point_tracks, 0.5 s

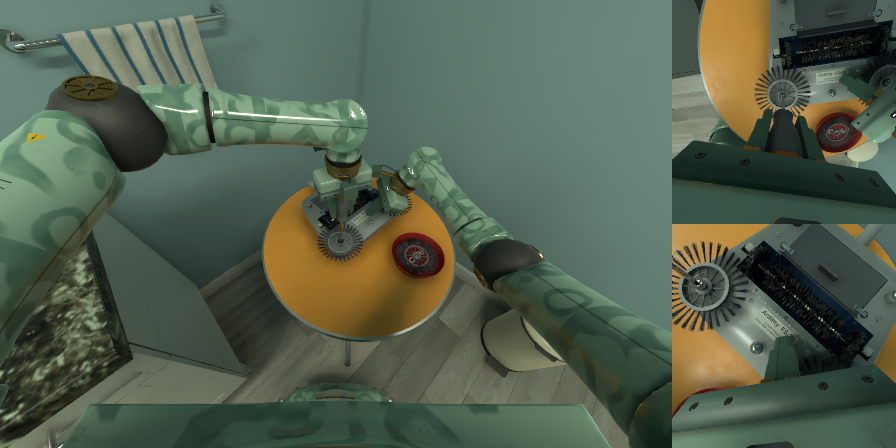R 106 -39 695, -51 50 69, -12 -84 52, 0. L 13 -33 535, 0 61 79, 93 -29 23, 32. Base. Head 0 52. Camera 1335, 0 -62 -79
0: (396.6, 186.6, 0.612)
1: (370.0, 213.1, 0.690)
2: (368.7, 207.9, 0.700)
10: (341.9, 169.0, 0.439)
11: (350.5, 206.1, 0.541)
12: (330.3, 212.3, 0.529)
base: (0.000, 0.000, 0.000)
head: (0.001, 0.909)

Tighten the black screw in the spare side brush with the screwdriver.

0: (395.8, 188.5, 0.617)
1: (369.7, 214.6, 0.696)
2: (368.4, 209.4, 0.706)
10: (341.6, 169.8, 0.442)
11: (344.4, 209.1, 0.539)
12: (336.3, 210.3, 0.537)
